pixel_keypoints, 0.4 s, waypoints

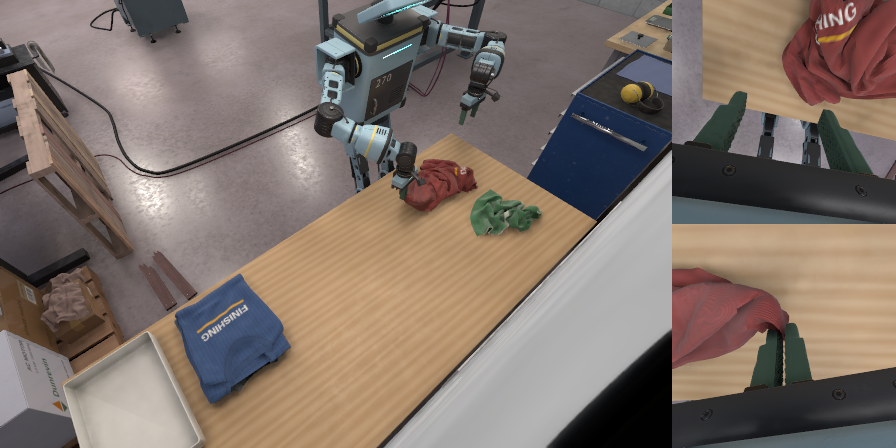R 273 -115 1383, 9 64 76, -65 61 -44, 5. L 578 -466 1502, 4 60 80, -77 53 -36, 70. Base. Camera 1207, -3 -60 -80

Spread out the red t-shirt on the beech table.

R568423500566455498565458502 L637304500 B501487500
